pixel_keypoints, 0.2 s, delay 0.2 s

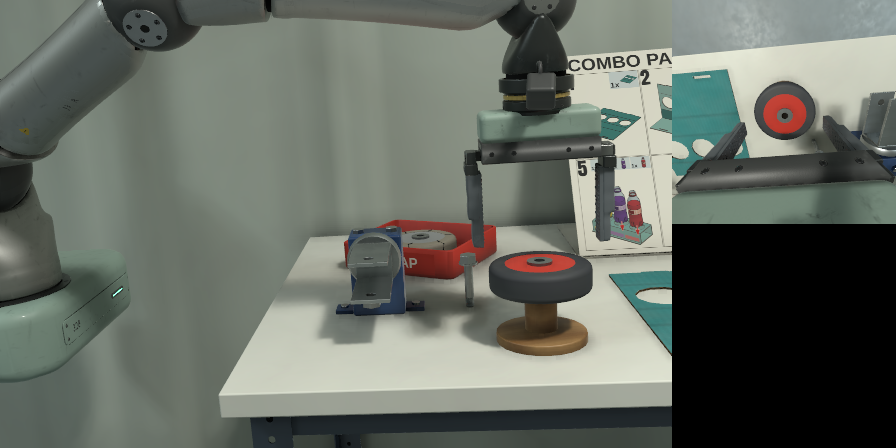R 202 7 785, 8 97 22, -99 6 12, 110. Camera 304, -8 -97 -22

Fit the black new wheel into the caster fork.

R698340496
